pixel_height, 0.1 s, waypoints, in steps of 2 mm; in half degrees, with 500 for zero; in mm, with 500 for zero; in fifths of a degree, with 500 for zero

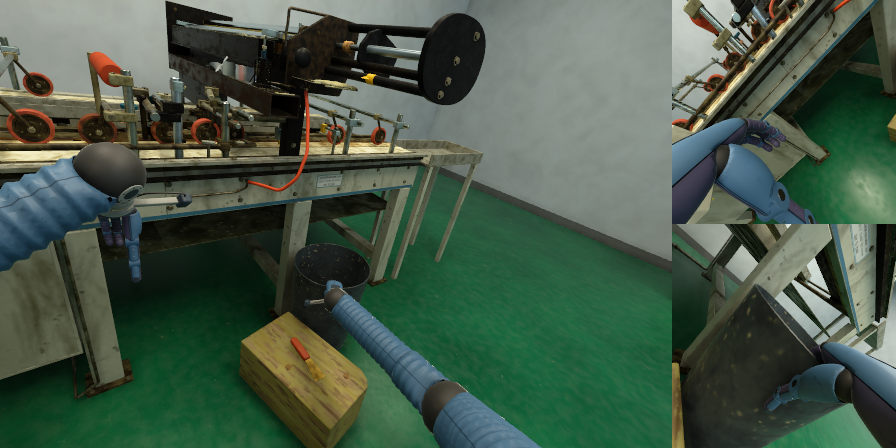R 119 848 978, 2 92 38, 3 -38 92, 2, tips 14 30 145, 22 47 141, 5 48 142, -11 51 137. L -342 406 518, 0 100 0, 61 0 -79, 116, tips 15 27 139, 23 -111 142, 6 -111 142, -11 -112 137. Head -39 14. Camera 1191, 8 45 89, 98 -18 0

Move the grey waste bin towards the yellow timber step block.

R327301171503500501502t500499500i500501499m500500500r500500500 L129256392500500500500 E502502
